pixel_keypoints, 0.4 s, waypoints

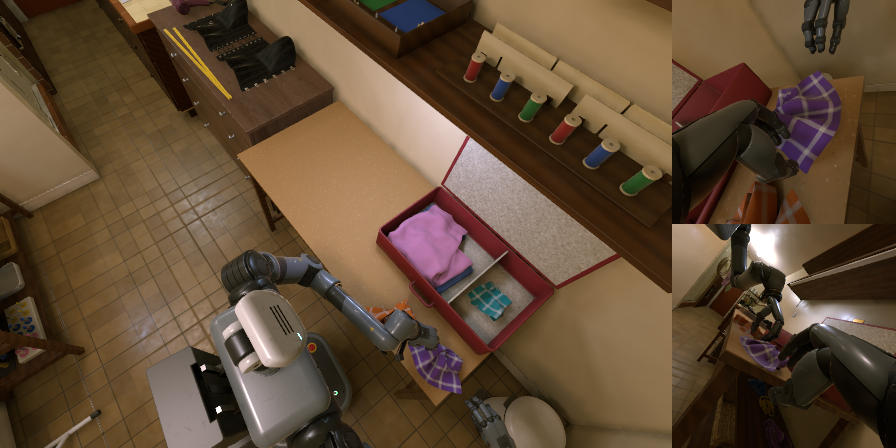R 431 589 1027, -24 -21 95, -27 -92 -27, 44, tips 17 17 124, 26 77 125, 6 77 125, -13 40 67. L 289 412 1116, -2 48 88, -99 -10 3, 34, tips 17 -21 124, 26 -72 125, 6 -72 124, -13 -40 67. Base. Camera 1218, 0 -47 -88

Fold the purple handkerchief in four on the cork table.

R650800539627768534624745535t500500500i501500500r500500500 L594674510575680509593683509t500500500i500500500m500500500r500500500 B500500500
